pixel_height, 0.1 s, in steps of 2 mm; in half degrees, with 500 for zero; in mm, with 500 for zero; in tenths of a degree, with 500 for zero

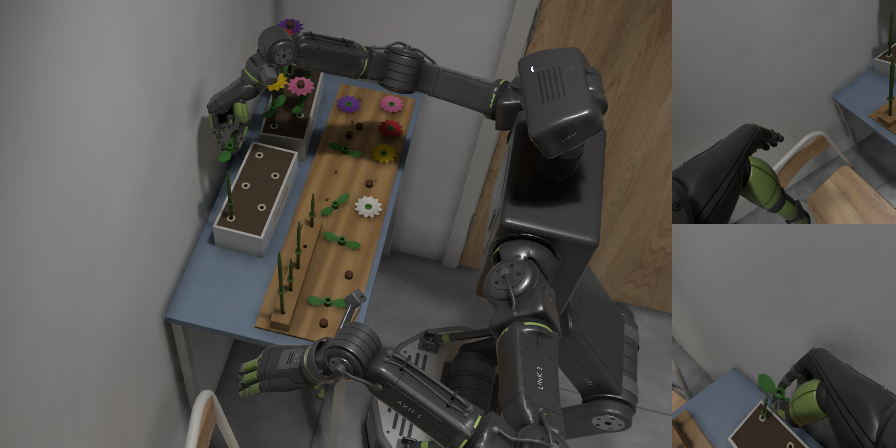R -156 1199 1108, 4 91 -42, -100 1 -7, 4, tips 16 32 124, 16 59 126, 7 44 65, -10 42 58, -22 41 52. L -21 1183 568, 0 100 0, 97 0 -25, 96, tips 15 12 123, 21 -106 124, 4 -106 125, -13 -107 122, -28 -104 102. Base. Camera 2254, 4 80 60, 100 -5 0

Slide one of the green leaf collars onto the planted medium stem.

R228143527500500500496t501509497i501490497m500500501r500500500l500500500 L284383535 B500500500
